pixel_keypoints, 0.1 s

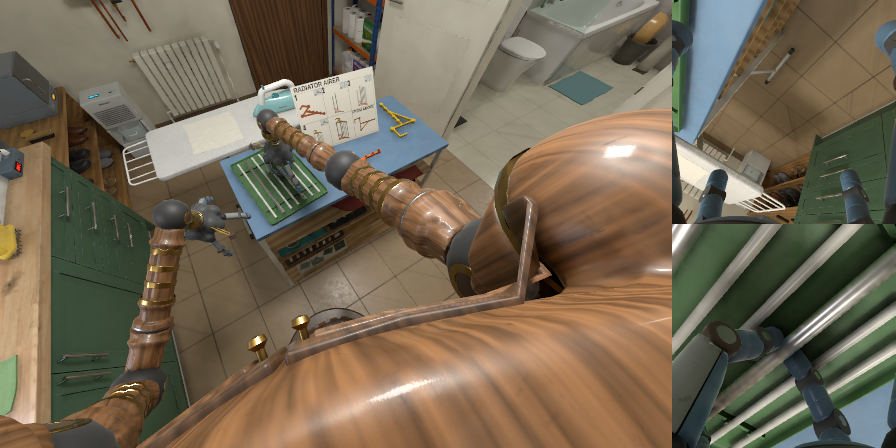R -253 -248 1077, -1 47 88, 80 -53 29, 8, tips 0 -14 178, 142 1 161, -1 14 177, -145 1 158. L -443 9 850, -10 11 99, 36 93 -7, 195, tips 0 110 179, 110 0 179, 0 -110 179, -110 0 179. Base. Camera 853, 0 -48 -88

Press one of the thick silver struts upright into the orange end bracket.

R440389484445419487447417483t500532475i488500509m501457462r508499506 L368497501393542500374463501 B500500500
